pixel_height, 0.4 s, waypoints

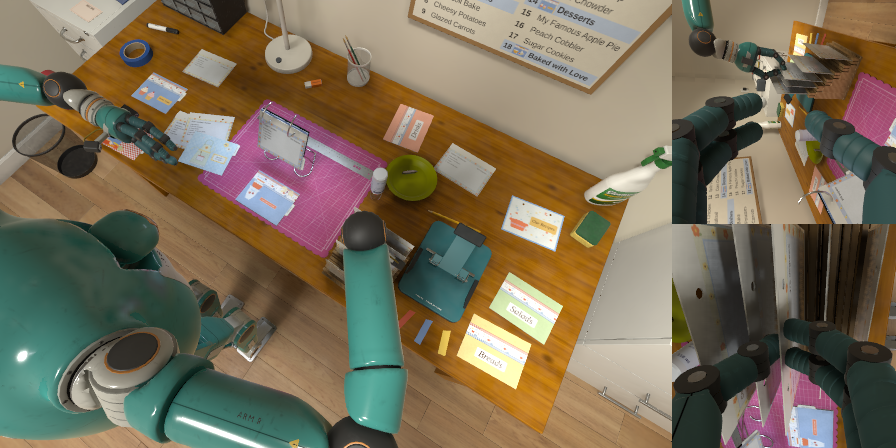R 71 728 213, 14 97 19, -57 24 -78, 0, tips 0 -7 145, 12 7 147, -12 7 146. L -364 594 377, 84 28 -47, -29 96 6, 30, tips 0 24 145, 12 -23 147, -12 -23 147. Base. Camera 948, -1 94 35, 100 1 0

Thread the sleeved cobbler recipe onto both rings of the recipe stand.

R373234292479501516500t500510495i500493497m500493497 L167153353500500500499i500500500m500500500 B500500500
